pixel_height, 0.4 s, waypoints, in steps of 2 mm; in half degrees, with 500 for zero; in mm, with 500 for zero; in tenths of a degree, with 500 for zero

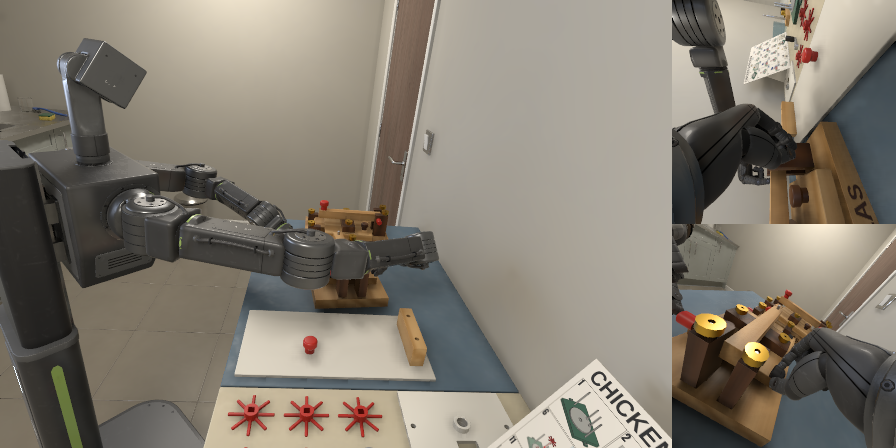R 158 516 880, -25 95 21, -17 -26 95, 5, tips 14 27 104, 14 51 106, 6 38 53, -9 36 47, -18 35 43. L -3 523 855, 68 72 12, -41 24 88, 0, tips 13 -34 104, 20 -41 105, 6 -41 105, -8 -34 51, -18 -34 46. Base. Camera 1469, 4 41 91, 100 -10 0

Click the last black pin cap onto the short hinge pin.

R373269477500500500495t501511497i501489496m500499501r500500500l501499501 L323270473499499501500t500496499i499503499m500502499r500500500l500500500 B500500501
